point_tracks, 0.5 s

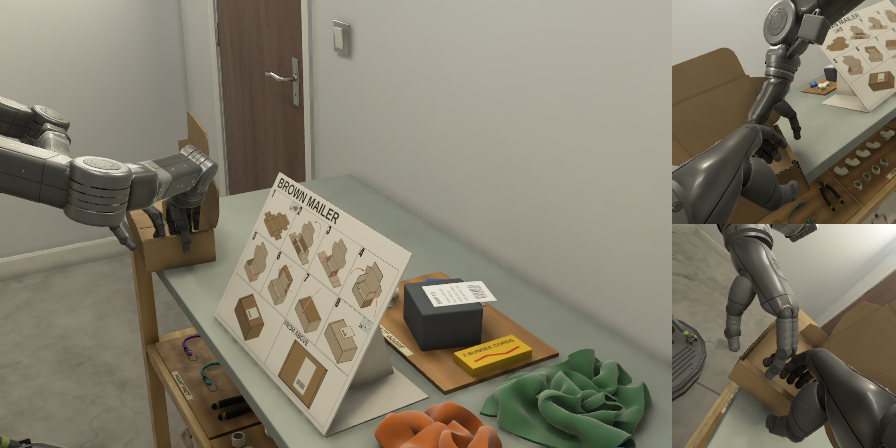R -332 36 1688, 1 92 40, -43 -36 83, 53, tips 15 11 124, 21 79 125, 4 78 125, -12 78 122, -28 79 110. L -410 33 1667, 39 90 18, -90 41 -11, 46, tips 16 -23 124, 23 -91 125, 4 -76 125, -12 -80 122, -28 -82 109. Base. Camera 1571, -1 -92 -39
0: (175.1, 187.3, 1.640)
1: (184.9, 246.1, 1.658)
2: (175.7, 233.5, 1.718)
3: (0.015, 0.011, 0.124)
4: (0.021, 0.079, 0.125)
5: (0.004, 0.078, 0.125)
6: (-0.012, 0.078, 0.122)
7: (-0.028, 0.079, 0.110)
10: (116.0, 187.1, 1.646)
11: (126.7, 245.2, 1.664)
12: (155.5, 232.3, 1.671)
13: (0.016, -0.023, 0.124)
14: (0.023, -0.091, 0.125)
15: (0.004, -0.076, 0.125)
16: (-0.012, -0.080, 0.122)
17: (-0.028, -0.082, 0.109)
base: (0.000, 0.000, 0.000)

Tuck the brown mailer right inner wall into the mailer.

0: (175.8, 187.5, 1.641)
1: (185.4, 246.2, 1.659)
2: (176.5, 233.9, 1.718)
3: (0.015, 0.014, 0.124)
5: (0.004, 0.079, 0.125)
6: (-0.012, 0.080, 0.122)
7: (-0.028, 0.082, 0.109)
10: (118.7, 189.1, 1.650)
11: (125.5, 247.7, 1.668)
12: (157.0, 235.2, 1.677)
13: (0.015, -0.011, 0.124)
14: (0.020, -0.072, 0.125)
15: (0.004, -0.079, 0.125)
17: (-0.028, -0.083, 0.109)
